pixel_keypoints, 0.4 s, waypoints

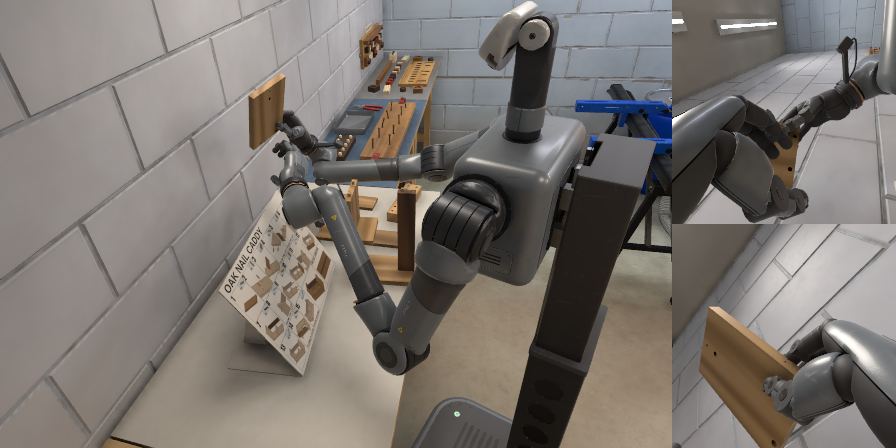R -167 -268 1222, -53 24 -81, -39 -92 -1, 3, tips 31 46 119, 26 72 127, 6 60 126, -13 49 120. L -142 -145 1144, -61 -14 78, -39 91 -15, 45, tips 17 -16 124, 26 -78 125, 6 -77 125, -15 -79 121. Base. Camera 892, -8 -82 -57

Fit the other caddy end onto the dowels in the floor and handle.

R464349500439357500438349500t499538469i496458483m500491496r500498499 L446415493431440512433399502t500500500i500499500m500500500r500500500 B500500500
